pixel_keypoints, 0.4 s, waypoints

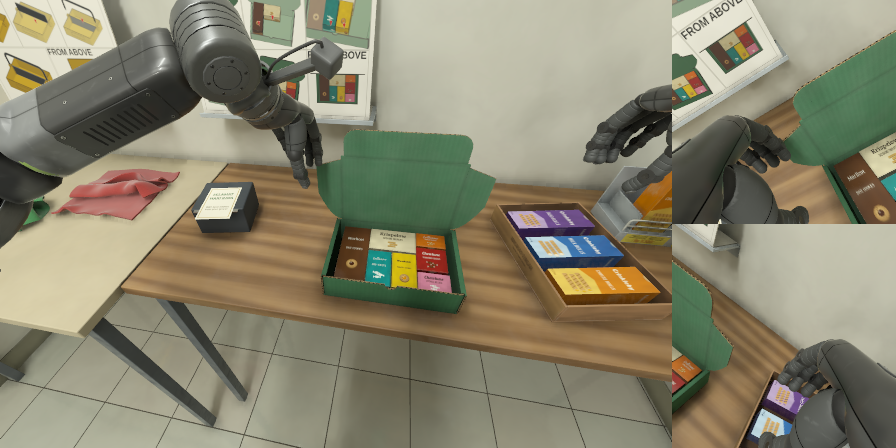R 371 -75 380, -19 70 69, -4 -70 71, 52, tips 15 14 124, 21 80 125, 4 81 125, -13 81 122, -27 81 110. L -43 -90 468, 19 74 64, -18 67 -72, 50, tips 15 -15 124, 21 -79 126, 4 -81 126, -13 -81 122, -28 -82 109. Base. Head 11 34. Camera 476, -3 -74 -68

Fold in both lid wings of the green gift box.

R811284615737426608717395570t501508500i500491500m500491500r500490500l500491499 L448284539473406540481384511t501491500i500509500m500509500r500511499l500509500 B500500500
